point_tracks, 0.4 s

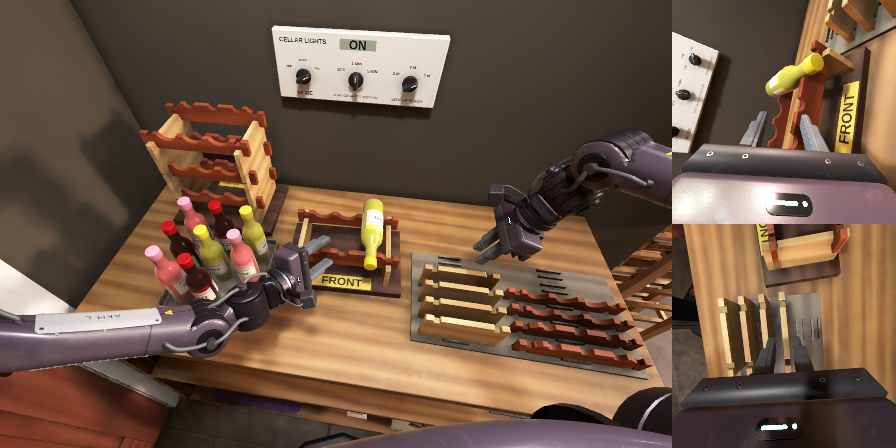R 308 61 660, -33 55 76, 17 -76 63, 23. L -25 61 681, 61 -39 69, 8 90 43, 48. Base. Head -12 50. Camera 725, 0 -64 -77
0: (525.5, 219.9, 0.568)
1: (481.4, 260.3, 0.646)
2: (479.0, 243.6, 0.673)
10: (283.8, 278.9, 0.598)
11: (325.2, 263.9, 0.695)
12: (322.1, 237.3, 0.666)
base: (0.000, 0.000, 0.000)
head: (-0.211, 0.874)

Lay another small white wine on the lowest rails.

0: (525.6, 219.8, 0.568)
1: (481.5, 260.1, 0.646)
2: (479.1, 243.5, 0.674)
10: (260.7, 252.5, 0.588)
11: (305.1, 251.6, 0.688)
12: (300.1, 221.7, 0.677)
head: (-0.209, 0.874)
